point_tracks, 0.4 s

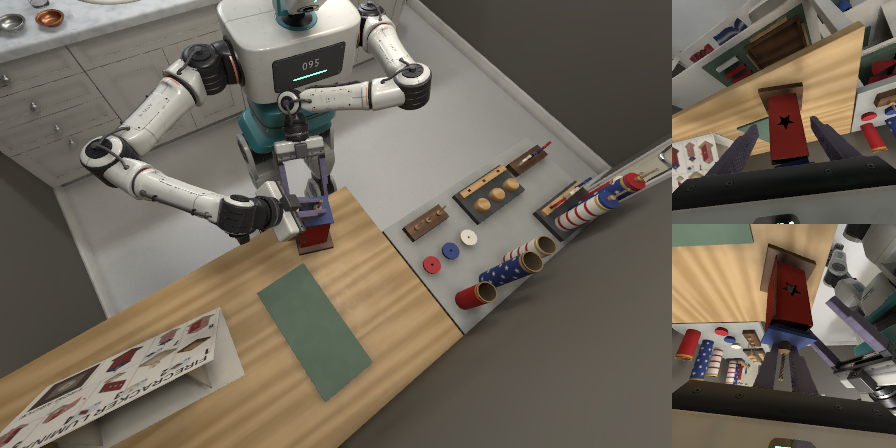R -46 -42 783, 54 -10 84, -46 -86 20, 21. L -83 -77 883, 12 91 40, 96 -21 20, 96. Base. Camera 1762, 10 -41 -91
0: (285.7, 209.6, 0.683)
1: (320.6, 213.5, 0.779)
2: (313.4, 200.1, 0.787)
10: (299.5, 155.3, 0.835)
11: (325.6, 192.7, 0.894)
12: (286.6, 200.5, 0.871)
base: (0.000, 0.000, 0.000)

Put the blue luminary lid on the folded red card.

0: (281.1, 209.7, 0.696)
1: (316.9, 210.8, 0.789)
2: (313.3, 204.5, 0.794)
10: (299.5, 155.3, 0.835)
11: (325.6, 192.7, 0.894)
12: (286.5, 200.5, 0.871)
